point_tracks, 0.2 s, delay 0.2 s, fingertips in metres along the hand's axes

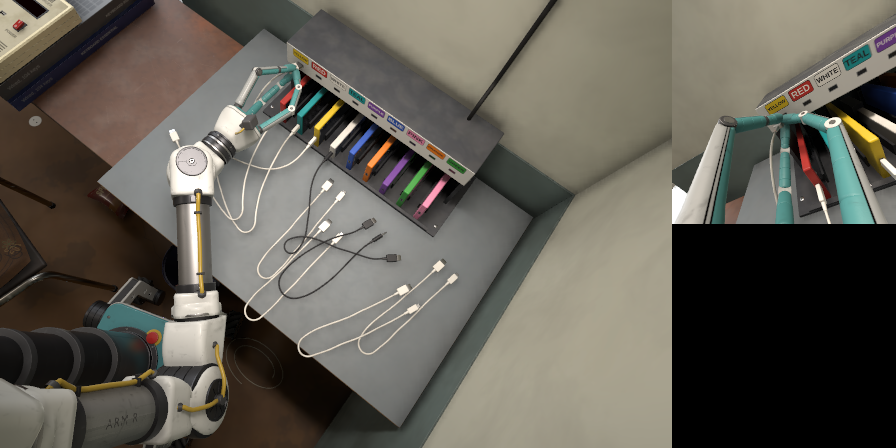R -85 -301 822, 59 -74 31, 30 56 77, 0, tips 0 -7 198, 3 1 197, -8 7 199. Base. Camera 841, 8 -31 -95
0: (252.9, 111.4, 0.786)
1: (290.4, 67.2, 0.814)
2: (294.3, 75.8, 0.830)
3 thumb: (0.000, -0.007, 0.198)
4 index: (0.003, 0.001, 0.197)
5 middle: (-0.008, 0.007, 0.199)
base: (0.000, 0.000, 0.000)

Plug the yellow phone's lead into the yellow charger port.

0: (257.1, 117.1, 0.783)
1: (290.6, 70.1, 0.813)
2: (294.7, 78.3, 0.828)
3 thumb: (0.000, 0.000, 0.196)
4 index: (-0.004, -0.003, 0.195)
5 middle: (0.003, -0.003, 0.194)
